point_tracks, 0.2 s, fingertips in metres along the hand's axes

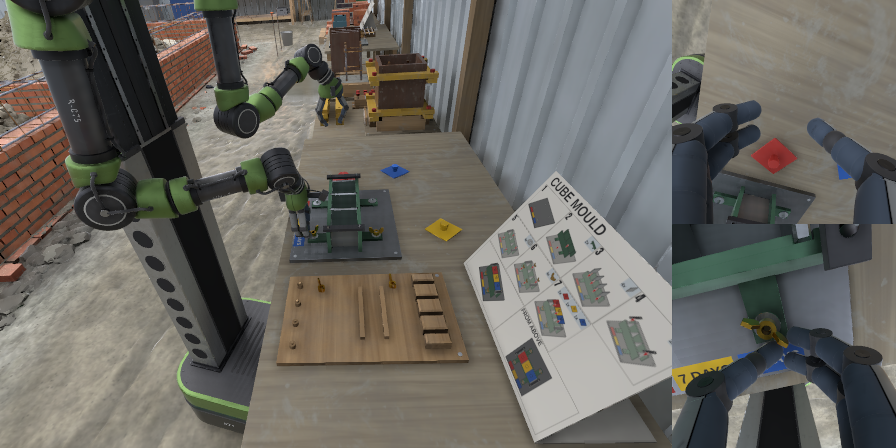R -84 20 976, 15 82 55, -15 57 -81, 1, tips 0 -9 144, 12 11 147, -12 7 145. L -13 -388 1322, 6 80 60, 97 -19 17, 39, tips 0 29 145, 12 -27 147, -12 -28 147. Base. Camera 1500, -6 -80 -60
0: (295.6, 192.5, 0.910)
1: (305.6, 227.9, 0.985)
2: (303.9, 232.4, 0.968)
3 thumb: (0.000, -0.009, 0.144)
4 index: (0.012, 0.011, 0.147)
5 middle: (-0.012, 0.007, 0.145)
10: (329.5, 86.4, 1.250)
11: (339.2, 118.3, 1.327)
12: (323.8, 120.6, 1.317)
13 thumb: (0.000, 0.029, 0.145)
14 index: (0.012, -0.027, 0.147)
15 middle: (-0.012, -0.028, 0.147)
base: (0.000, 0.000, 0.000)

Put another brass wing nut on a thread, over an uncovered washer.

0: (296.1, 193.2, 0.907)
1: (308.6, 223.7, 0.999)
2: (302.8, 236.6, 0.954)
3 thumb: (0.000, -0.028, 0.145)
4 index: (0.012, 0.031, 0.146)
5 middle: (-0.012, 0.027, 0.147)
10: (329.4, 86.4, 1.250)
11: (339.1, 118.3, 1.327)
12: (323.8, 120.5, 1.317)
15 middle: (-0.012, -0.027, 0.147)
